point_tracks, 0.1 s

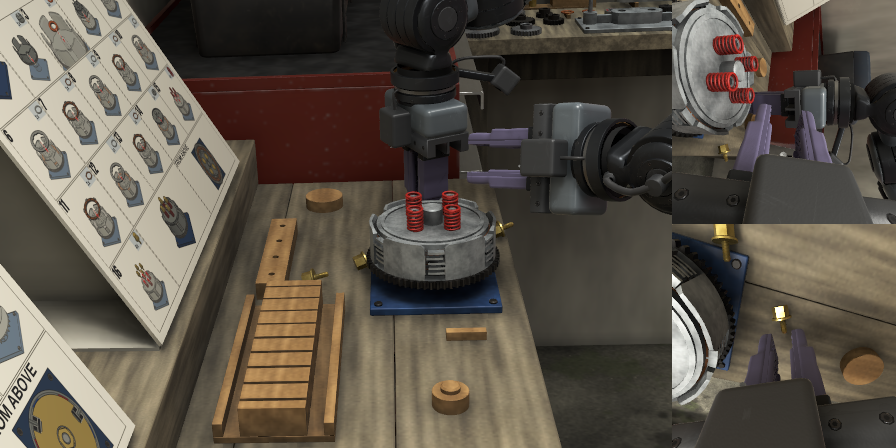R 97 -19 1114, 5 92 40, -41 -35 84, 16. L 142 -62 979, -64 -5 76, 3 -100 -4, 25. Base. Camera 468, -5 -92 -40
0: (424.0, 97.6, 1.066)
1: (433.5, 210.8, 1.099)
2: (417.3, 199.8, 1.129)
10: (591.2, 158.8, 0.887)
11: (486.4, 134.1, 0.978)
12: (484.6, 181.5, 0.980)
base: (0.000, 0.000, 0.000)

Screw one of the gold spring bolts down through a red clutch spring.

0: (423.9, 97.5, 1.066)
1: (433.4, 210.7, 1.099)
2: (417.3, 199.7, 1.129)
10: (600.1, 175.0, 0.891)
11: (493.9, 131.9, 0.973)
12: (489.3, 178.9, 0.982)
